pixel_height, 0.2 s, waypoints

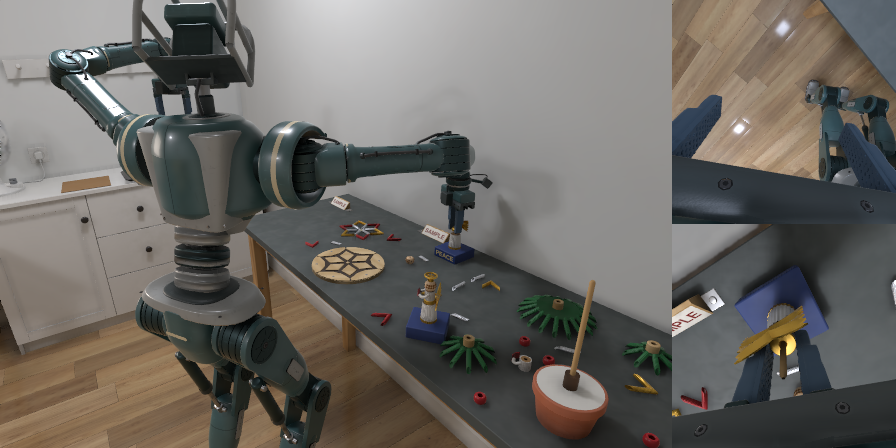R 339 497 1177, 0 100 0, 29 0 -96, 22. L -533 182 1429, 0 100 0, 89 0 -46, 110. Base. Camera 594, -1 37 93, 100 3 0

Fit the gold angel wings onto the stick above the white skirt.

R454229087500500500496 B500500500
